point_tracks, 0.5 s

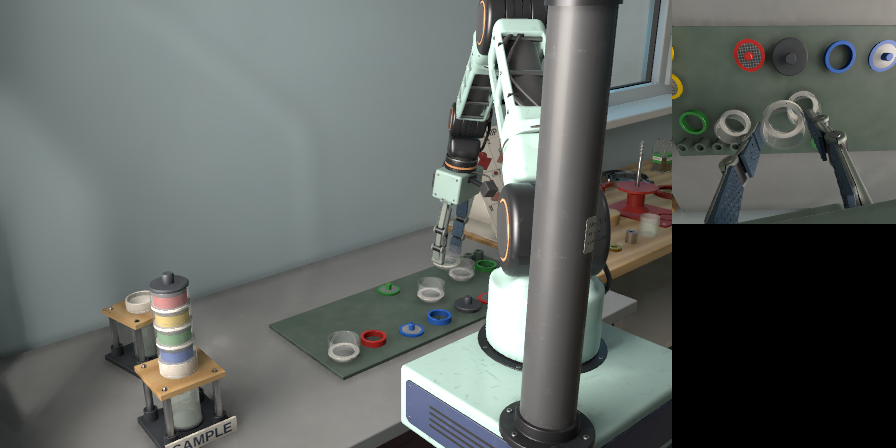R 236 52 1439, -7 90 42, -63 29 -72, 57. Base. Camera 1436, -3 -94 -34
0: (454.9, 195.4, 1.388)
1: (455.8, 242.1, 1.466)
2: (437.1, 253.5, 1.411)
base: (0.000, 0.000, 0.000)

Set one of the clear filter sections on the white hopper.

0: (401.7, 186.3, 1.340)
1: (405.1, 235.5, 1.417)
2: (384.5, 246.5, 1.363)
